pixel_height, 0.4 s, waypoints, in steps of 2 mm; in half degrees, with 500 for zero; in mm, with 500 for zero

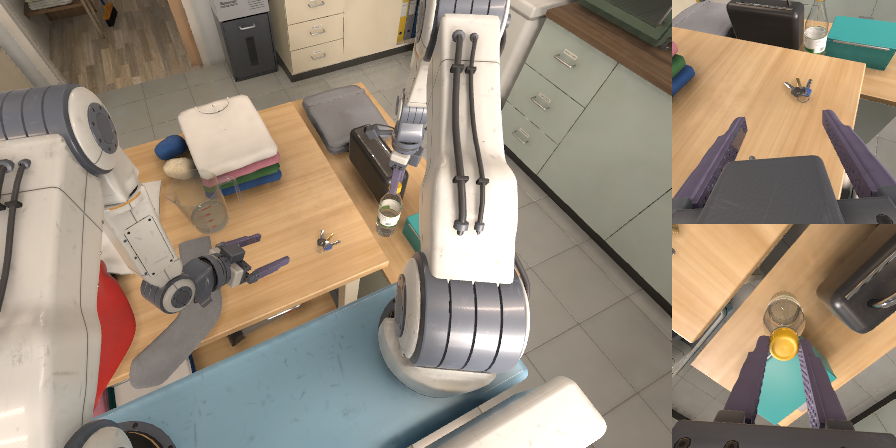R 157 693 581, 0 100 0, 45 0 89, 30. L -149 676 377, 53 57 63, 76 0 -64, 80. Camera 1661, 0 83 55, 100 0 0

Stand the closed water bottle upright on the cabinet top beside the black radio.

R395185482500500500470 L269249493
